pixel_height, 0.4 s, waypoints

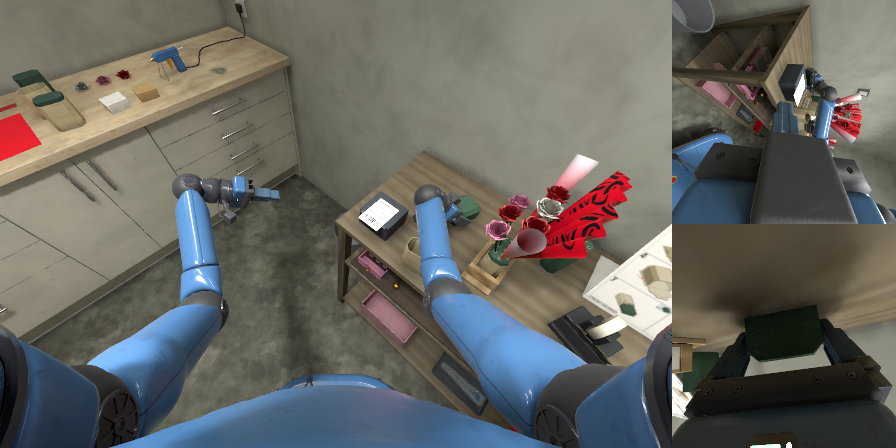R 418 726 574, 69 67 29, -39 0 92, 94. L -182 593 528, 85 44 28, 48 -87 -12, 0. Base. Head 0 54. Camera 754, 0 81 58, 100 0 0

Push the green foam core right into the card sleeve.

R455211027500500499469 L274195160499500500500 B500500500 E499500
